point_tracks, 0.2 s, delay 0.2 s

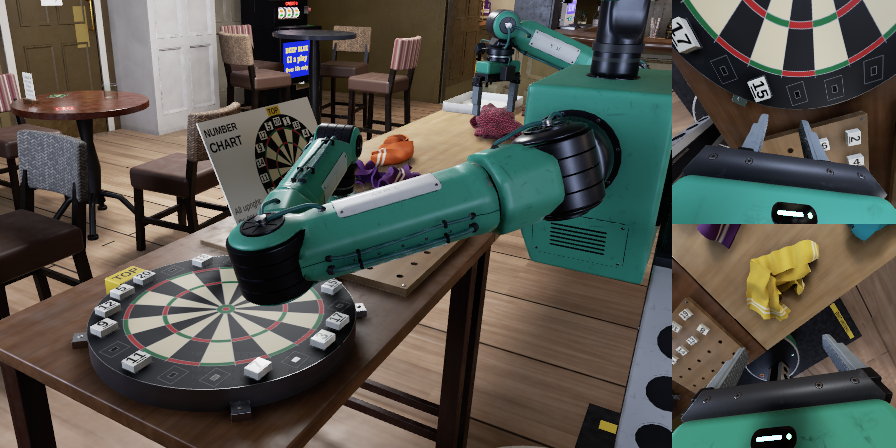R 410 -299 1576, -1 93 36, 86 -17 48, 110. L -1 52 1159, -2 93 36, -51 -32 80, 46. Base. Camera 545, 2 -93 -37
0: (497.9, 60.3, 1.533)
1: (473.9, 109.9, 1.545)
2: (510.9, 105.9, 1.607)
10: (335.4, 190.1, 1.115)
11: (325.6, 244.1, 1.185)
12: (343.3, 256.3, 1.132)
base: (0.000, 0.000, 0.000)

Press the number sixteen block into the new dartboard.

0: (498.0, 60.4, 1.533)
1: (474.0, 110.0, 1.546)
2: (511.0, 105.9, 1.608)
10: (338.4, 180.2, 1.170)
11: (336.5, 231.4, 1.244)
12: (337.9, 244.2, 1.183)
